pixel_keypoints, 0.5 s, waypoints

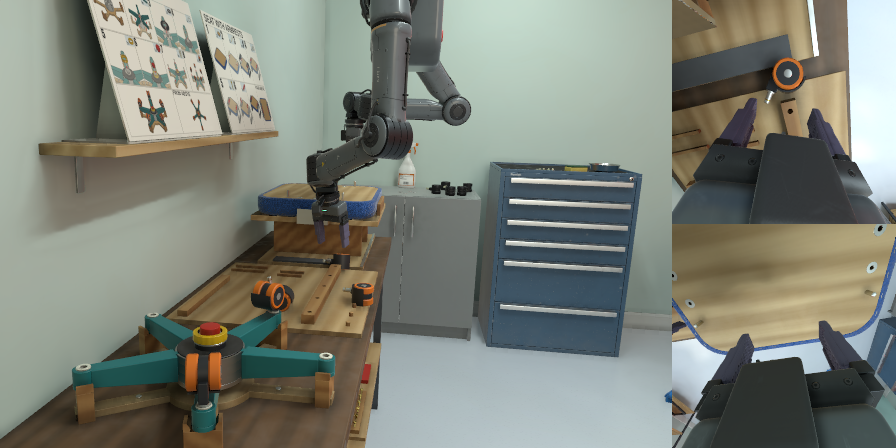R 61 -211 1935, -3 98 19, 14 -19 97, 94. L -9 50 1661, 11 92 39, 85 12 -51, 74. Base. Camera 474, 3 -98 -19

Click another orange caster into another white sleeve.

R517357500515410500518407500 L496476522512533516492526522 B500501500
